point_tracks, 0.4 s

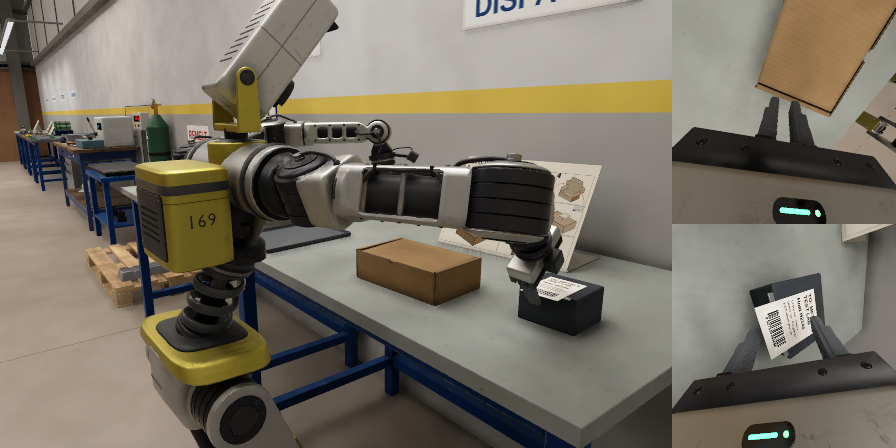R 397 111 949, 45 59 68, 57 -77 29, 70. L 143 -34 1313, 15 98 11, -65 19 -74, 15. Base. Camera 431, -2 -97 -23
0: (531.4, 246.0, 0.868)
1: (532.0, 300.1, 0.936)
2: (552.9, 262.4, 0.962)
10: (382.6, 164.8, 1.300)
11: (385.2, 211.1, 1.300)
12: (392.8, 208.8, 1.326)
base: (0.000, 0.000, 0.000)

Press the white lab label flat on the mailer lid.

0: (531.4, 245.8, 0.868)
1: (535.8, 293.0, 0.940)
2: (549.3, 268.6, 0.957)
10: (382.5, 164.7, 1.299)
11: (385.1, 211.0, 1.300)
12: (392.7, 208.8, 1.326)
